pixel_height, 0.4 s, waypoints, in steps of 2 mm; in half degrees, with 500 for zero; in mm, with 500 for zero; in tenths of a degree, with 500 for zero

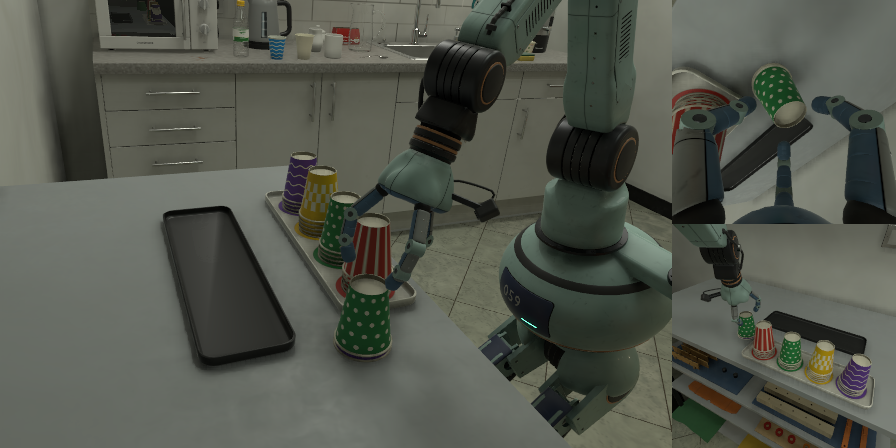R 83 344 584, -31 91 -26, -69 -41 -60, 71, tips 0 -44 147, 38 22 147, -38 22 147. Base. Camera 1306, 3 44 90, 100 -7 0

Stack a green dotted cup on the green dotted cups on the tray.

R380278471500500500494t500505500i496497500m505497500
